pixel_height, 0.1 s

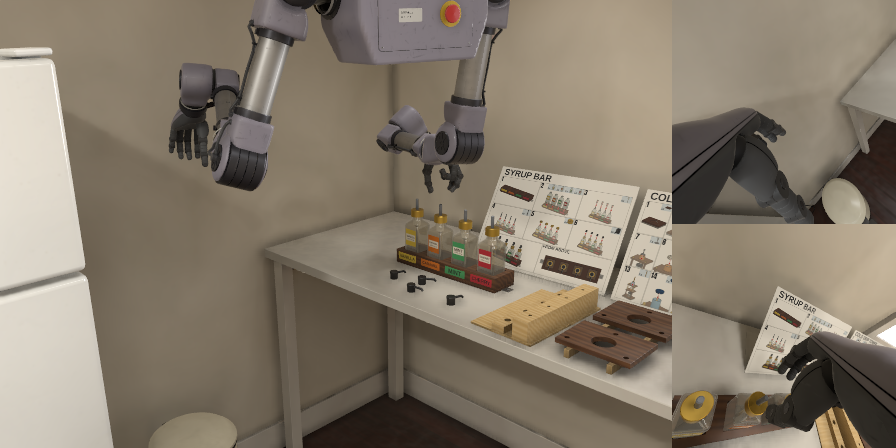R 283 456 1836, 0 100 0, 98 0 19, 44, tips 15 17 125, 23 76 125, 5 76 125, -11 40 66, -27 37 60. L -350 307 1619, 0 100 0, 43 0 -90, 96, tips 15 12 123, 26 -105 124, 5 -106 125, -16 -106 122, -40 -102 103. Base. Camera 703, -1 29 96, 100 4 0

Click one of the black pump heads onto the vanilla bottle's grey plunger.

R440187246500500500501t500500499i500500500m500500500r500500501l500500500 L198157396t500500500 B500500501
